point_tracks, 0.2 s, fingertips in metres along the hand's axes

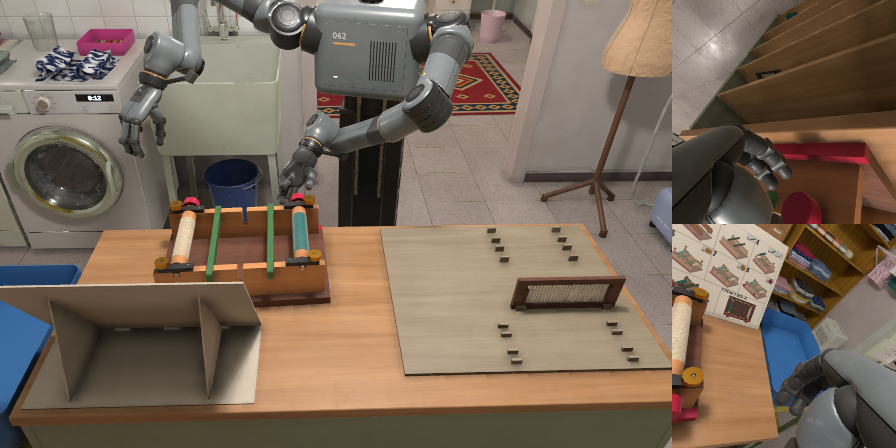R -443 -186 1280, -1 81 59, -55 49 -68, 48, tips 16 14 123, 26 79 124, 6 79 124, -13 40 67. L -93 -74 1354, 5 59 -81, 71 -59 -38, 53, tips 17 -12 123, 27 -82 125, 6 -82 125, -13 -40 67. Base. Camera 839, 1 -80 -60
0: (137.3, 96.8, 1.209)
1: (158.9, 139.1, 1.303)
2: (136.4, 150.4, 1.257)
3 thumb: (0.016, 0.014, 0.123)
4 index: (0.026, 0.079, 0.124)
5 middle: (0.006, 0.079, 0.124)
6 ring: (-0.013, 0.040, 0.067)
10: (298.3, 169.0, 1.450)
11: (308.1, 184.3, 1.340)
12: (288.1, 202.1, 1.368)
13 thumb: (0.017, -0.012, 0.123)
14 index: (0.027, -0.082, 0.125)
15 middle: (0.006, -0.082, 0.125)
16 ring: (-0.013, -0.040, 0.067)
base: (0.000, 0.000, 0.000)

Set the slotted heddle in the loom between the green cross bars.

0: (137.4, 96.8, 1.209)
1: (158.9, 139.2, 1.303)
2: (136.5, 150.4, 1.257)
3 thumb: (0.017, 0.014, 0.123)
4 index: (0.026, 0.079, 0.125)
5 middle: (0.006, 0.080, 0.124)
10: (297.9, 161.2, 1.436)
11: (305.4, 178.2, 1.329)
12: (289.9, 192.1, 1.350)
13 thumb: (0.017, -0.023, 0.123)
14 index: (0.026, -0.071, 0.125)
15 middle: (0.006, -0.071, 0.125)
